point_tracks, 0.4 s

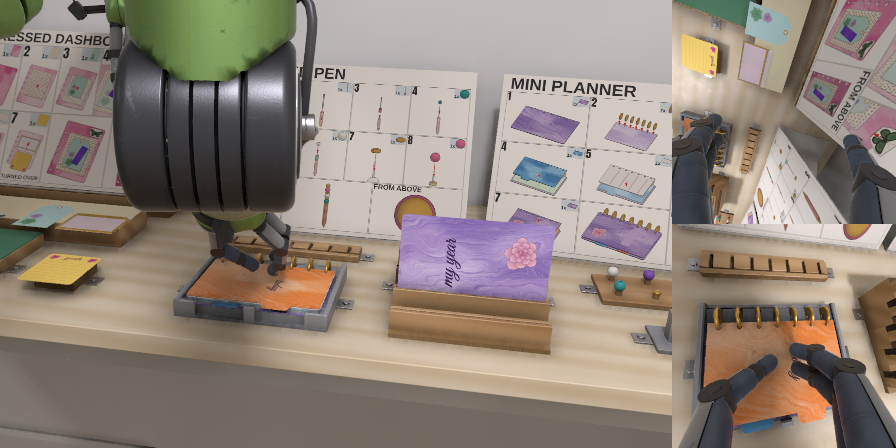R -100 50 928, 27 61 74, 96 -12 -25, 13, tips 0 -15 145, 12 14 147, -12 14 147. L -323 -232 1118, 6 94 33, -5 -32 94, 126, tips 0 75 145, 12 -74 147, -12 -74 147. Base. Camera 434, 3 -94 -35
0: (226.2, 203.2, 0.840)
1: (249.6, 261.4, 0.932)
2: (272.3, 258.7, 0.924)
3: (0.000, -0.015, 0.145)
4: (0.012, 0.014, 0.147)
5: (-0.012, 0.014, 0.147)
10: (123.9, 2.0, 1.079)
11: (144.8, 74.3, 1.187)
12: (124.9, 85.9, 1.049)
13: (0.000, 0.075, 0.145)
14: (0.012, -0.074, 0.147)
15: (-0.012, -0.074, 0.147)
base: (0.000, 0.000, 0.000)

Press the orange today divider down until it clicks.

0: (226.6, 203.7, 0.844)
1: (251.5, 260.5, 0.938)
2: (273.4, 259.6, 0.927)
3: (0.000, -0.016, 0.145)
10: (123.8, 2.0, 1.079)
11: (144.7, 74.3, 1.187)
12: (124.8, 85.9, 1.049)
